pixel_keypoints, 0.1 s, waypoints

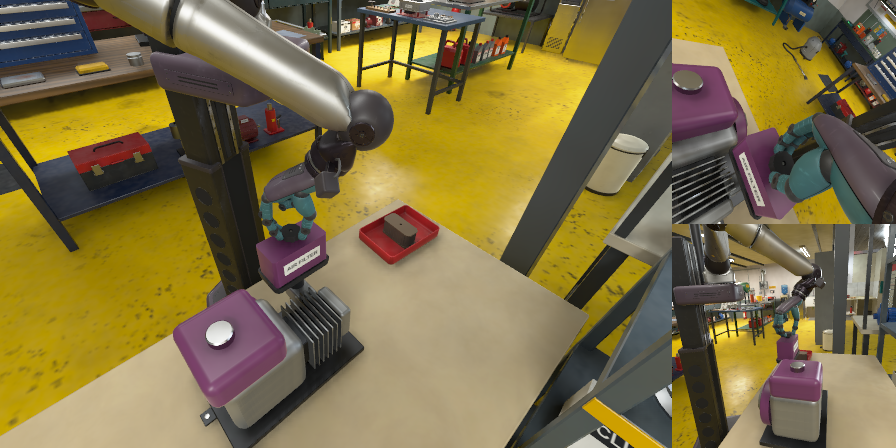R -80 13 572, -1 75 66, -98 -14 14, 25, tips 15 26 124, 24 63 125, 7 68 126, -10 43 56, -22 42 51. Base. Camera 674, 1 -75 -67

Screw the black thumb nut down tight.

R447422503462511505445507501t510524492i497491496m498485494r500500500l501499501 B500500500
